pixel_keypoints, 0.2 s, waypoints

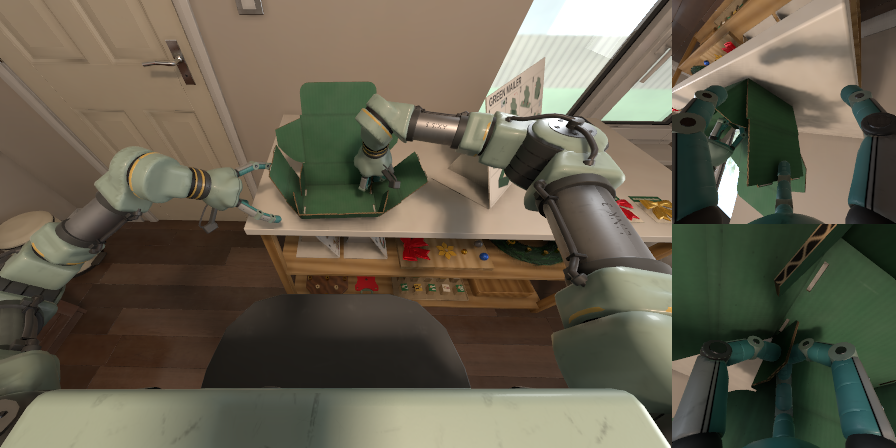R 100 -128 665, 6 32 95, -100 4 6, 0, tips 0 -12 131, 5 4 131, -5 3 132. L -187 -71 574, 52 4 86, -85 17 50, 136, tips 0 76 147, 66 -38 147, -66 -38 147. Base. Head 0 52. Camera 490, 0 -62 -79

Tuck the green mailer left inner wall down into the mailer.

R533407506536440505526440507t500512493i484490485m517490483 L397454504420469508464447493t500499499i500500500m500500500 B500500500 E500500
